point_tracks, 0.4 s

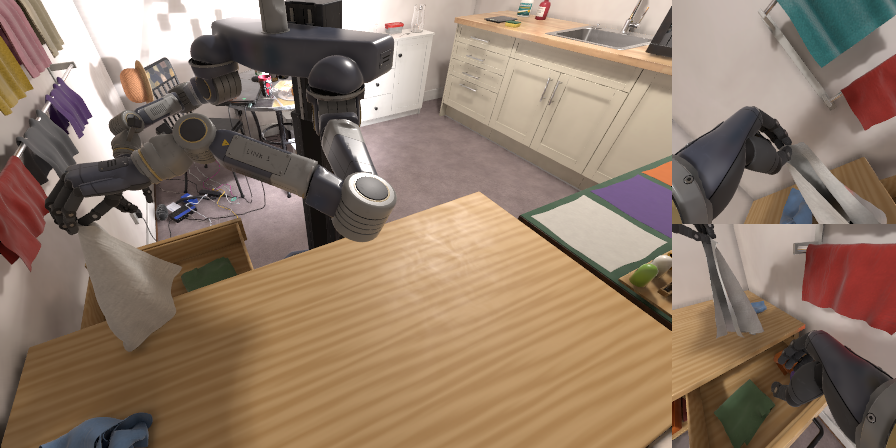R -529 -58 848, 55 81 22, -50 53 -69, 30, tips 14 25 124, 21 69 126, 4 69 125, -12 70 121, -28 71 109. L -424 -6 521, -51 81 28, 69 19 70, 0, tips 15 -43 121, 20 -57 124, 4 -59 124, -13 -56 122, -27 -58 110. Base. Camera 1449, -3 -74 -67
0: (108.3, 164.0, 0.821)
1: (148.0, 197.4, 0.865)
2: (130.9, 206.2, 0.831)
3: (0.014, 0.025, 0.124)
4: (0.021, 0.069, 0.126)
5: (0.004, 0.069, 0.125)
6: (-0.012, 0.070, 0.121)
7: (-0.028, 0.071, 0.109)
10: (102.3, 156.7, 0.487)
11: (87.8, 220.5, 0.528)
12: (72.6, 218.2, 0.514)
13: (0.015, -0.043, 0.121)
14: (0.020, -0.057, 0.124)
15: (0.004, -0.059, 0.124)
16: (-0.013, -0.056, 0.122)
17: (-0.027, -0.058, 0.110)
base: (0.000, 0.000, 0.000)

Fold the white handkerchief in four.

3: (0.015, 0.025, 0.124)
6: (-0.012, 0.069, 0.121)
10: (104.8, 129.8, 0.475)
11: (78.5, 196.8, 0.502)
12: (62.4, 192.6, 0.486)
13: (0.016, -0.046, 0.120)
14: (0.020, -0.056, 0.124)
16: (-0.013, -0.057, 0.122)
